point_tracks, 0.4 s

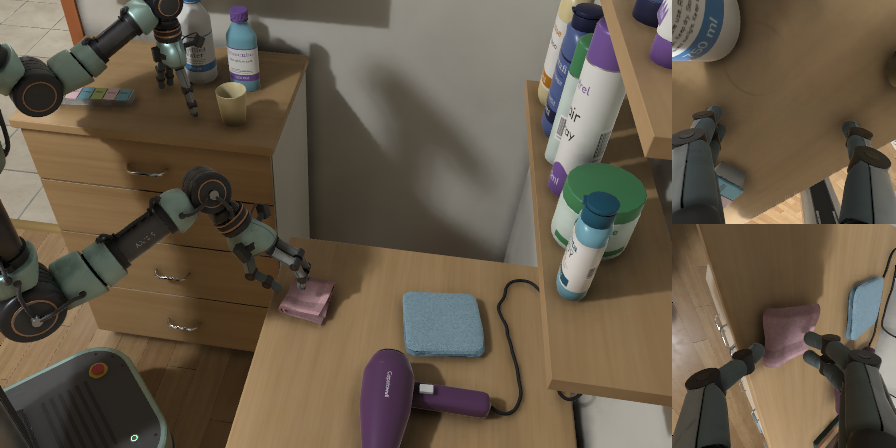R -87 105 1187, 54 69 48, 81 -27 -52, 43, tips 0 -31 145, 12 30 147, -12 29 147. L -366 -300 1529, -1 72 69, 58 57 -58, 126, tips 0 75 145, 12 -74 147, -12 -74 147. Camera 949, 1 -72 -69
0: (247.1, 235.8, 1.129)
1: (273.8, 284.7, 1.204)
2: (300.7, 276.9, 1.171)
3: (0.000, -0.031, 0.145)
4: (0.012, 0.030, 0.147)
5: (-0.012, 0.029, 0.147)
10: (169.7, 47.7, 1.446)
11: (192.3, 109.0, 1.486)
12: (164.5, 80.7, 1.572)
13: (0.000, 0.075, 0.145)
14: (0.012, -0.074, 0.147)
15: (-0.012, -0.074, 0.147)

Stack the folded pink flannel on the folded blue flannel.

0: (271.2, 222.9, 1.095)
1: (274.8, 272.7, 1.180)
2: (307.0, 272.9, 1.160)
3: (0.000, -0.030, 0.145)
4: (0.012, 0.029, 0.147)
5: (-0.012, 0.030, 0.147)
10: (169.9, 47.8, 1.446)
11: (192.5, 109.1, 1.487)
12: (164.7, 80.8, 1.572)
